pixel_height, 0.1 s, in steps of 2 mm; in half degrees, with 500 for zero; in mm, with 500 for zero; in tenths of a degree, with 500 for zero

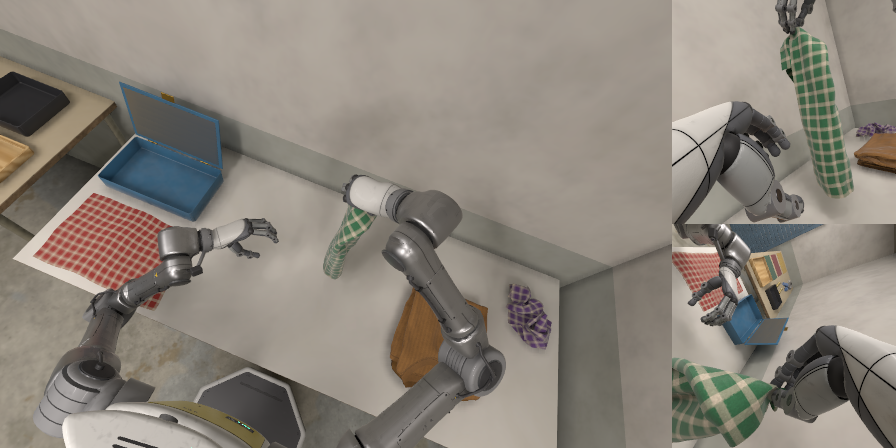R 139 612 402, 10 82 57, -94 -10 31, 0, tips 18 46 133, 26 60 136, 7 59 135, -11 54 132. L -90 870 378, 68 74 -1, -63 57 -52, 59, tips 12 -14 134, 25 -89 135, 7 -89 135, -12 -89 131. Base. Camera 1982, 12 87 47, 99 -14 0

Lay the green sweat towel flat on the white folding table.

R359198682500495500500t501514495i497489495m500494498r500500500 L266243560492495497501t500500500i500500500m500500500r500501500 B500500500
